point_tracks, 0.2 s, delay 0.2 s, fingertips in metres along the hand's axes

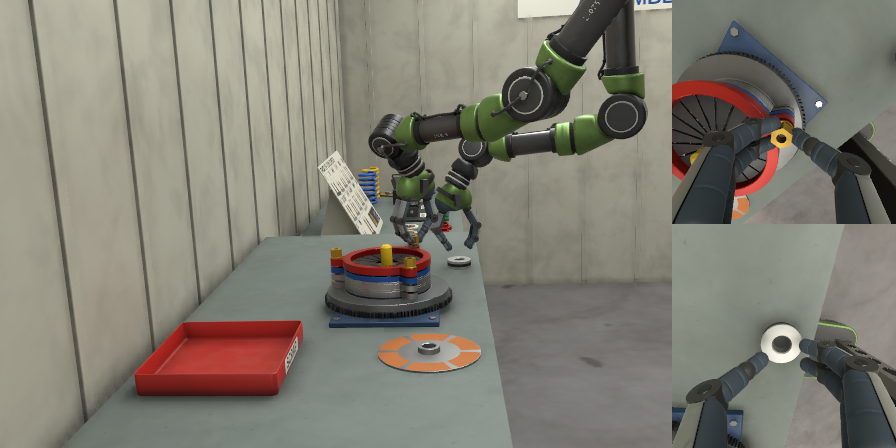R 305 48 1938, 14 97 21, 98 -17 10, 33, tips 0 -26 145, 12 25 147, -12 25 147. L 175 28 1741, -2 99 16, 90 -5 43, 10, tips 0 14 143, 12 -12 145, -12 -14 145. Base. Camera 519, -6 -98 -20
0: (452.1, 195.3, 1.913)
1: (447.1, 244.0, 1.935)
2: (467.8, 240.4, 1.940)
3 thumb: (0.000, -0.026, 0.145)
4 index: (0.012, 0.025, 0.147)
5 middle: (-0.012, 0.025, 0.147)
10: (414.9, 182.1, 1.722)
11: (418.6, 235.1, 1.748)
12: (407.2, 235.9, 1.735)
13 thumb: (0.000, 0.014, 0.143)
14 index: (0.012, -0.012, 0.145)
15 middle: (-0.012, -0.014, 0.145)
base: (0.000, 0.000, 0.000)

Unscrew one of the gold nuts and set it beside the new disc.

0: (452.0, 195.3, 1.912)
1: (446.9, 244.1, 1.935)
2: (467.9, 240.4, 1.940)
10: (410.7, 181.1, 1.725)
11: (412.6, 233.8, 1.750)
12: (411.7, 235.2, 1.731)
13 thumb: (0.000, -0.015, 0.126)
14 index: (0.012, 0.008, 0.135)
15 middle: (-0.012, 0.010, 0.133)
